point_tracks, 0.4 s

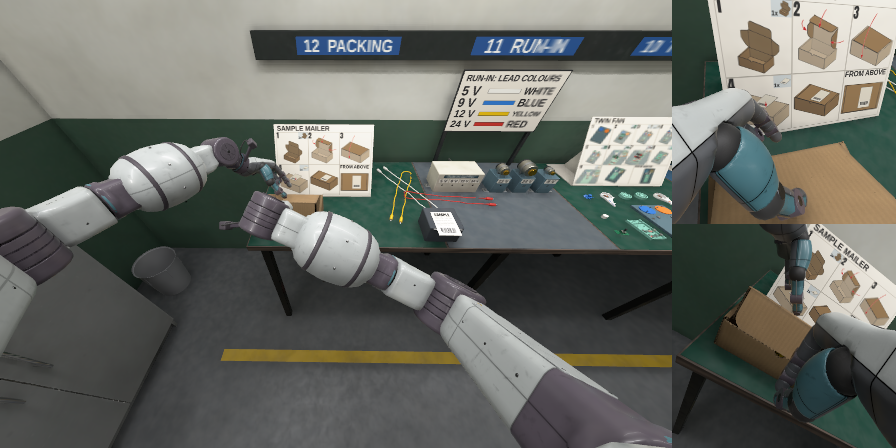R -165 32 714, 0 63 78, 3 -78 63, 0, tips 21 49 152, 25 66 155, 9 55 86. L -194 -130 846, 58 70 43, -4 55 -84, 47, tips 26 -17 153, 22 -115 155, 8 -54 93. Base. Head 0 46. Camera 647, 0 -70 -72
0: (275.2, 207.2, 0.621)
1: (282.7, 235.5, 0.708)
2: (283.8, 230.4, 0.721)
3: (0.021, 0.049, 0.152)
4: (0.025, 0.066, 0.155)
5: (0.009, 0.055, 0.086)
10: (260.8, 162.8, 0.795)
11: (281.5, 192.4, 0.818)
12: (285.6, 185.0, 0.874)
13: (0.026, -0.017, 0.153)
14: (0.022, -0.115, 0.155)
15: (0.008, -0.054, 0.093)
base: (0.000, 0.000, 0.000)
head: (0.002, 0.803)

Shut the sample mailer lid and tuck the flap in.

0: (275.3, 207.3, 0.623)
1: (282.8, 235.5, 0.710)
2: (283.9, 230.4, 0.722)
3: (0.022, 0.053, 0.152)
4: (0.026, 0.063, 0.154)
5: (0.009, 0.054, 0.086)
10: (262.4, 168.5, 0.803)
11: (282.3, 198.7, 0.825)
12: (287.1, 188.6, 0.892)
13: (0.006, 0.000, 0.151)
